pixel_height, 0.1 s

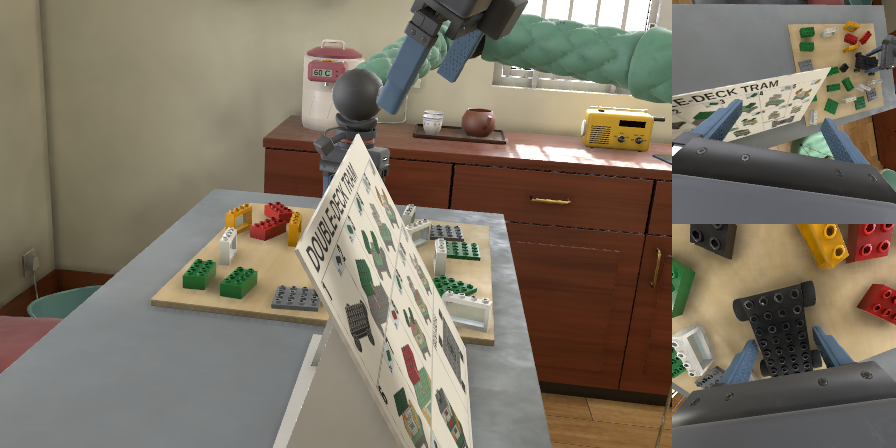R 47 397 1331, 0 100 0, -89 0 45, 77. L 87 91 750, -32 87 38, 54 -16 83, 110. Base. Camera 440, 2 30 95, 100 -5 0

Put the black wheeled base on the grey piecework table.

R350212043500500500473 L422080349 B500500500
